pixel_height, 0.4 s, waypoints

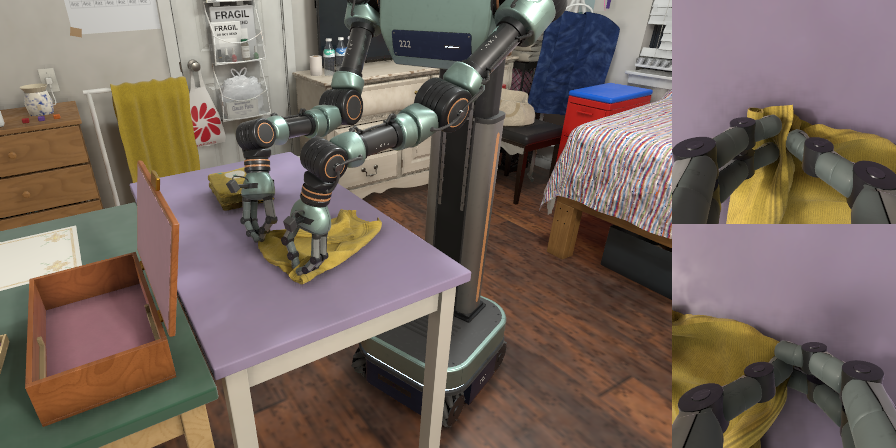R -191 530 969, 1 90 -43, -78 28 55, 0, tips 0 -2 141, 12 2 143, -12 6 145. L -91 532 844, -25 97 -5, -79 -18 58, 3, tips 0 10 144, 12 -10 146, -12 -11 146. Base. Camera 563, -1 46 89, 100 3 0

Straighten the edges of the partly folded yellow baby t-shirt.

Rt500517490i500488493m500482491 L297263032505501502519t500511501i500491501m500491501 B500500500
